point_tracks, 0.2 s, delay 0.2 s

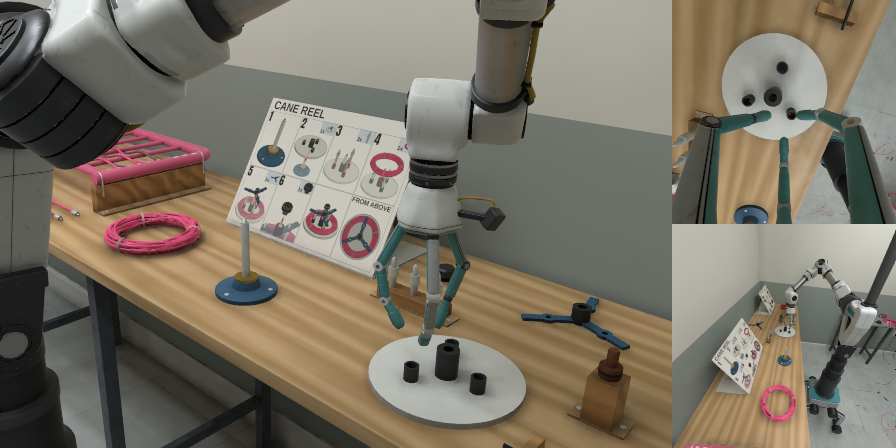R 114 138 888, -3 94 35, -85 16 -50, 46, tips 0 -29 200, 25 15 200, -25 15 200. Camera 522, 2 -94 -35
0: (426.2, 242.7, 0.846)
1: (438.0, 319.1, 0.905)
2: (400.1, 330.8, 0.872)
3: (0.000, -0.029, 0.200)
4: (0.025, 0.015, 0.200)
5: (-0.025, 0.015, 0.200)

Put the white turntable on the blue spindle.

0: (446.9, 270.1, 0.860)
1: (455.2, 344.5, 0.916)
2: (423.8, 355.3, 0.888)
3: (0.000, -0.024, 0.200)
4: (0.020, 0.012, 0.200)
5: (-0.020, 0.012, 0.200)
